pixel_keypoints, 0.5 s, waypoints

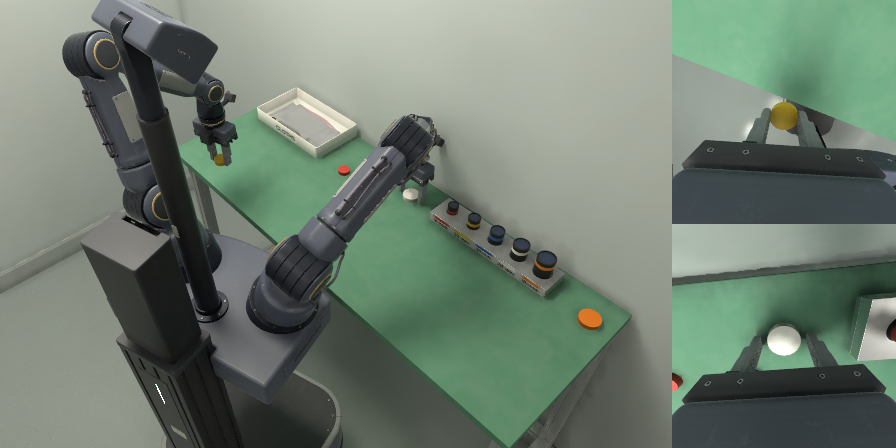R 214 -89 1664, 2 70 72, 66 53 -53, 64. L -318 -182 1610, 2 69 72, 86 36 -37, 38. Base. Camera 2002, -2 -70 -72

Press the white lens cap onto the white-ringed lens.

R577405501568447494580458507 L377347500392404501378396499 B500500500
